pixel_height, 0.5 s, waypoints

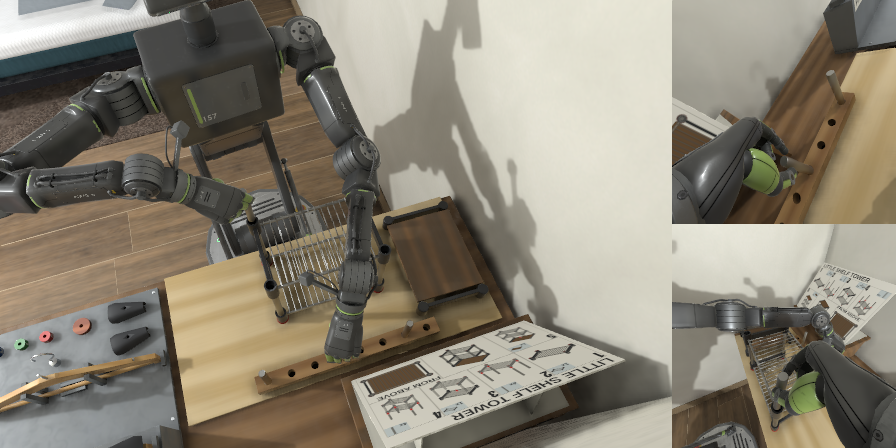R -207 841 519, 23 86 46, 89 0 -45, 3, tips 17 35 124, 17 60 125, 7 45 63, -10 43 56, -21 39 53. L -8 1071 252, 0 100 0, 25 0 97, 11, tips 16 -29 124, 16 -66 125, 6 -43 73, -10 -40 65, -21 -39 59. Base. Camera 1208, -1 88 47, 100 1 0

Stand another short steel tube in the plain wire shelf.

R243199356500500500497t502515495i501486495m500500500r500499499l501500500 L336349118500500500506t500504501i500496501m500500501r500500500l501500501 B500500500
